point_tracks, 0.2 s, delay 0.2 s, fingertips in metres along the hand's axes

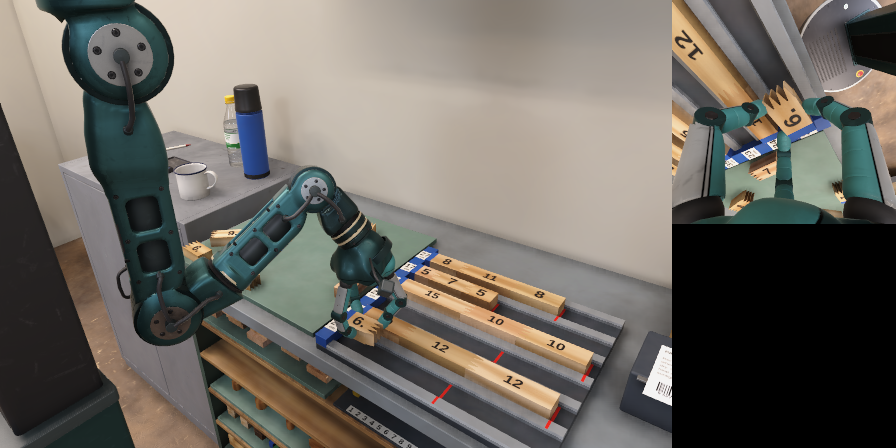R 46 156 805, 5 88 47, -98 -5 20, 44, tips 0 -30 151, 28 16 152, -24 14 151. Base. Camera 579, -5 -89 -46
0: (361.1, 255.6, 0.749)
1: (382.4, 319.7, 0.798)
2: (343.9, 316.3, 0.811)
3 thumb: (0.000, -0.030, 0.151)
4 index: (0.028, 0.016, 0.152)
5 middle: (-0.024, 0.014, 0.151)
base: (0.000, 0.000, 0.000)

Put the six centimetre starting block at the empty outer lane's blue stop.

0: (362.0, 257.8, 0.751)
1: (378.7, 321.3, 0.801)
2: (349.3, 318.6, 0.811)
3 thumb: (0.000, -0.025, 0.150)
4 index: (0.017, 0.007, 0.148)
5 middle: (-0.019, 0.014, 0.150)
